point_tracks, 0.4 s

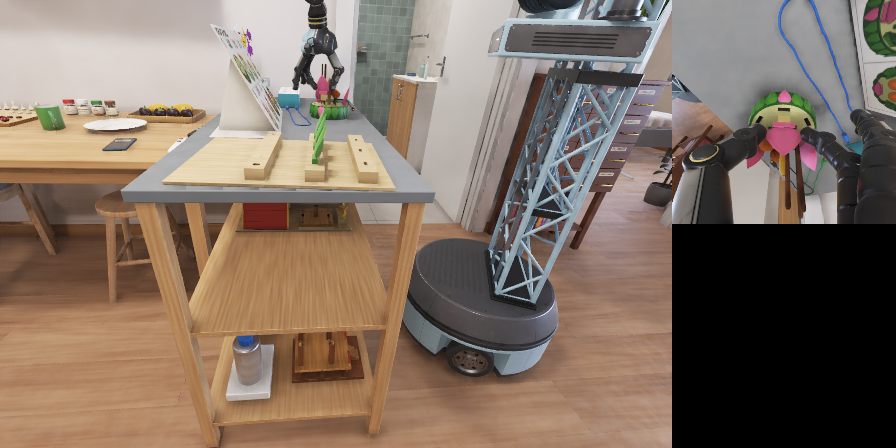R -46 -495 1102, 6 73 68, -92 -23 32, 44, tips 0 -35 175, 30 95 176, 0 32 178, -30 95 176. Base. Camera 1072, 5 -87 -48
0: (318.8, 45.4, 1.020)
1: (330.2, 84.1, 1.091)
2: (313.8, 82.5, 1.112)
3: (0.000, -0.035, 0.175)
4: (0.030, 0.095, 0.176)
5: (0.000, 0.032, 0.178)
6: (-0.030, 0.095, 0.176)
base: (0.000, 0.000, 0.000)

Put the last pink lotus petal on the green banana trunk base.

0: (318.6, 47.1, 1.021)
1: (328.1, 85.4, 1.095)
2: (315.5, 84.1, 1.111)
3: (0.000, -0.024, 0.173)
5: (0.000, 0.015, 0.173)
